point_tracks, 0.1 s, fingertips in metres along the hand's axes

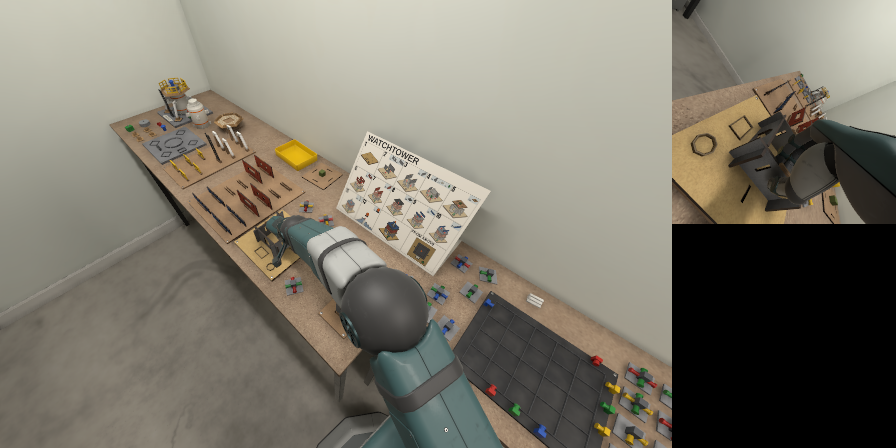R -163 43 843, 11 40 91, -73 -59 35, 14, tips 15 32 124, 24 62 125, 6 62 125. Base. Head 52 50. Camera 732, 0 -64 -77
0: (272.0, 221.3, 0.734)
1: (287.8, 239.8, 0.837)
2: (280.7, 233.3, 0.849)
3 thumb: (0.015, 0.032, 0.124)
4 index: (0.024, 0.062, 0.125)
5 middle: (0.006, 0.062, 0.125)
base: (0.000, 0.000, 0.000)
head: (0.914, 0.874)

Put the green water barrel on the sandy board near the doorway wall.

0: (271.1, 215.2, 0.712)
1: (289.1, 236.5, 0.812)
2: (278.5, 226.8, 0.830)
3 thumb: (0.015, 0.023, 0.124)
4 index: (0.024, 0.071, 0.125)
5 middle: (0.006, 0.071, 0.125)
head: (0.912, 0.874)
